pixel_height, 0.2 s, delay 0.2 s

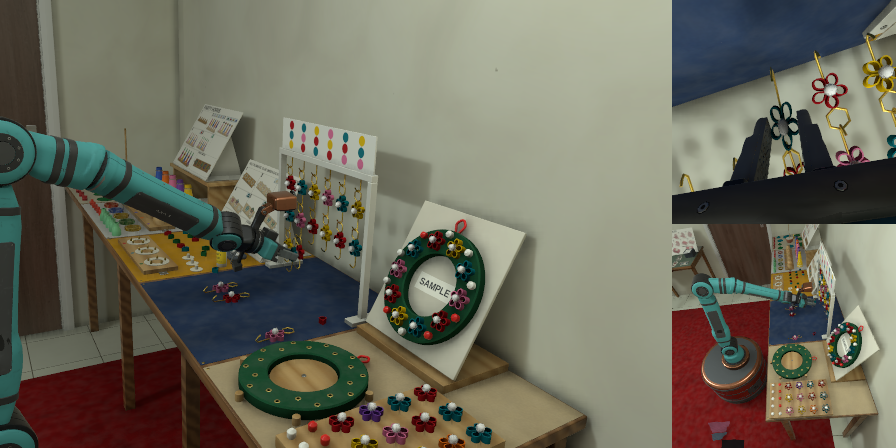R -99 495 1457, 70 42 57, -59 -10 80, 26. Base. Camera 601, 2 26 96, 100 -6 0

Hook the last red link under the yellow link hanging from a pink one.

R300253105495507487496 B500500500
